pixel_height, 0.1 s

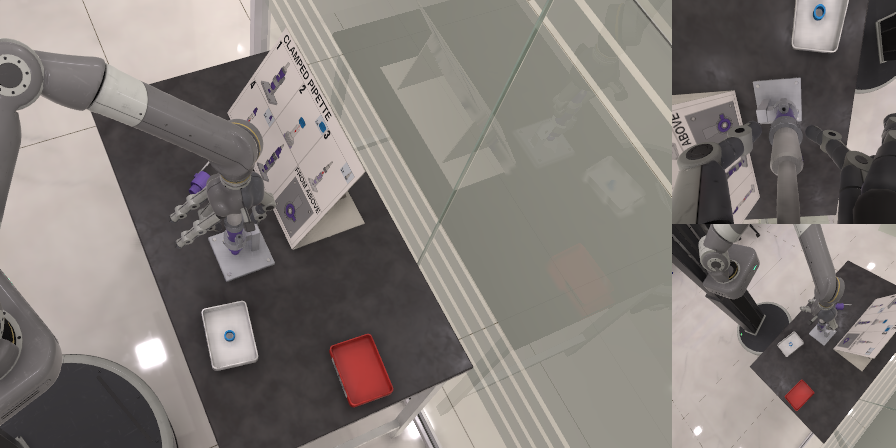R -61 1384 735, 0 100 0, -95 0 -30, 60, tips 0 -43 176, 30 125 157, 0 40 178, -30 125 157. Camera 1555, 10 88 47, 99 -11 0

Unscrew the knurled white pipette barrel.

R235219170500500500496t500504500m500496500
